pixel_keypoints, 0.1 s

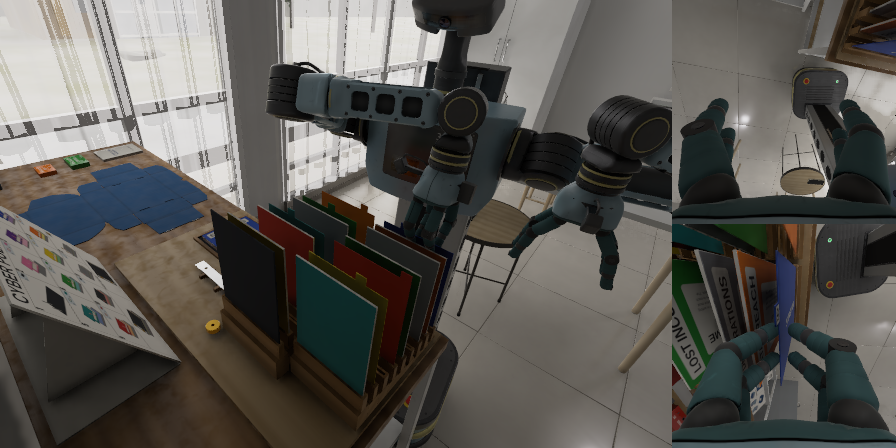R 155 29 609, -14 88 45, 66 -26 71, 8, tips 19 -12 131, 19 12 131, -19 12 131, -19 -12 131. L 367 58 570, -5 83 55, -85 -32 42, 112, tips 19 66 131, 19 -66 131, -19 -66 131, -19 66 131. Base. Camera 576, 5 -84 -55

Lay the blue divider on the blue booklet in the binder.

R605427503583526506590520499i500500500m500500500r500500500 L754456500679531500768575500 B500500500
